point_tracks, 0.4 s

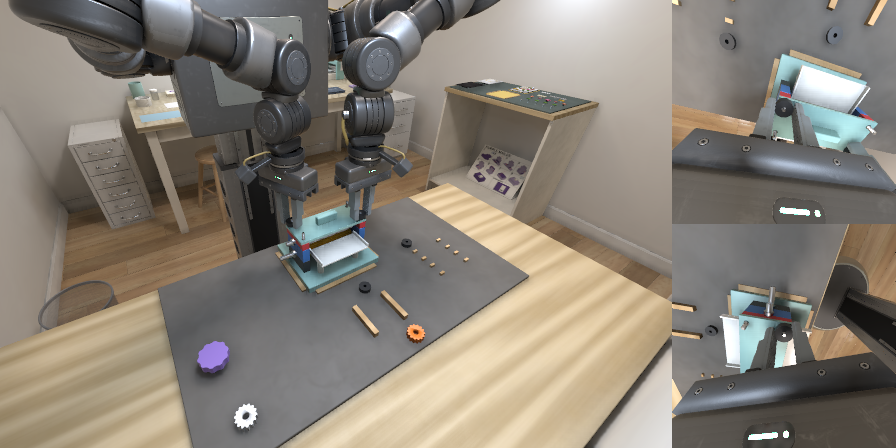R -93 -10 638, -2 81 59, -83 -34 44, 23. L 53 -28 664, -2 80 60, -81 34 -48, 24. Base. Camera 497, 1 -80 -59
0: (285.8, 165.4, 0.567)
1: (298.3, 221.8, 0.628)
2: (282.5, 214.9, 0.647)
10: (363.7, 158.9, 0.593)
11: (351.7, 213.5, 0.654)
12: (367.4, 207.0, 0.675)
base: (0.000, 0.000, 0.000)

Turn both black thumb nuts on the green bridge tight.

0: (286.1, 164.9, 0.567)
1: (294.1, 225.7, 0.616)
2: (288.3, 210.3, 0.660)
10: (363.6, 158.5, 0.592)
11: (346.0, 209.6, 0.664)
12: (373.4, 210.3, 0.663)
